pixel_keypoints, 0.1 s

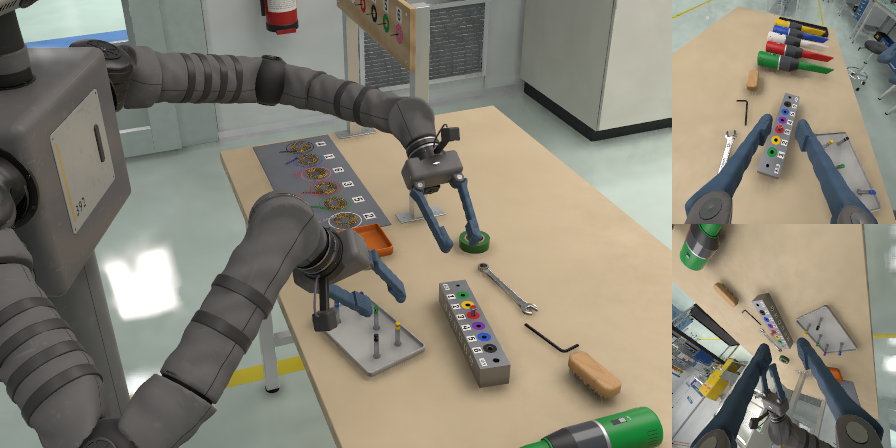R 64 107 1177, 52 41 75, -84 41 35, 41. L 212 26 1380, 29 87 -39, -94 20 -26, 36. Camera 910, -4 -85 -52

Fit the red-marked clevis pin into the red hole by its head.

done
